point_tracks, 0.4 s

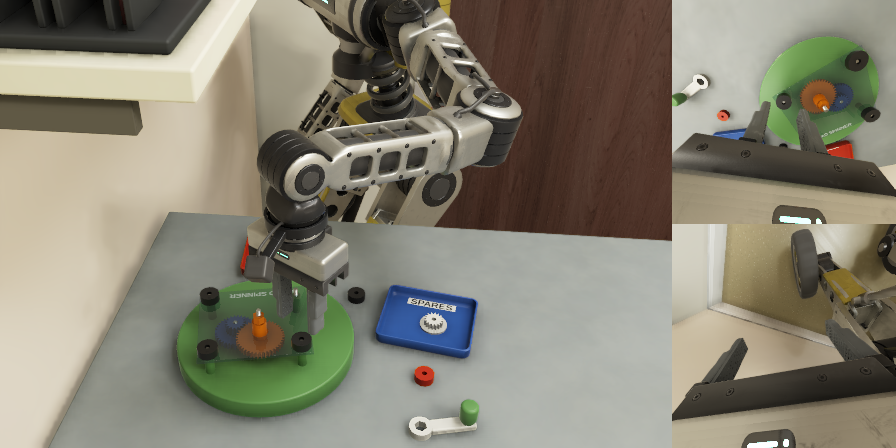R -93 -11 1873, 0 82 58, 45 52 -73, 110. L -43 109 849, 0 81 58, -79 -35 50, 38. Base. Camera 1532, 0 -82 -58
0: (298.8, 180.7, 1.804)
1: (290.1, 206.9, 1.920)
2: (310.4, 231.8, 1.826)
10: (295.8, 233.4, 0.779)
11: (280.9, 303.4, 0.863)
12: (317.9, 323.5, 0.835)
base: (0.000, 0.000, 0.000)

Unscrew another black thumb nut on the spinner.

0: (298.8, 180.7, 1.804)
1: (290.0, 206.8, 1.920)
2: (310.4, 231.8, 1.826)
10: (296.6, 237.3, 0.783)
11: (281.8, 306.9, 0.867)
12: (318.5, 327.0, 0.838)
